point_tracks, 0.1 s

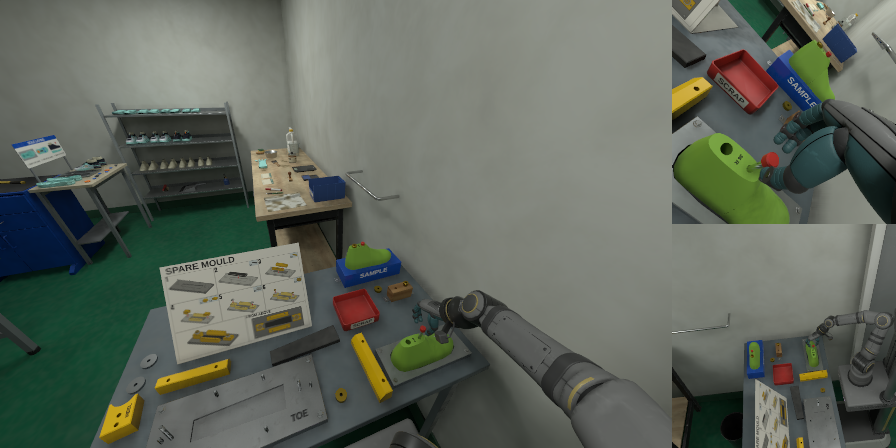R 241 282 622, -3 85 52, -33 -50 80, 28, tips 12 19 104, 18 60 105, 3 60 105. Base. Camera 722, 0 -86 -51
0: (432.9, 294.8, 0.560)
1: (427.7, 332.3, 0.602)
2: (416.6, 317.4, 0.641)
3: (0.012, 0.019, 0.104)
4: (0.018, 0.060, 0.105)
5: (0.003, 0.060, 0.105)
base: (0.000, 0.000, 0.000)

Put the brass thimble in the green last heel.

0: (433.4, 284.6, 0.560)
1: (429.0, 323.7, 0.601)
2: (416.4, 307.5, 0.644)
3: (0.013, 0.016, 0.104)
4: (0.018, 0.063, 0.105)
5: (0.003, 0.063, 0.105)
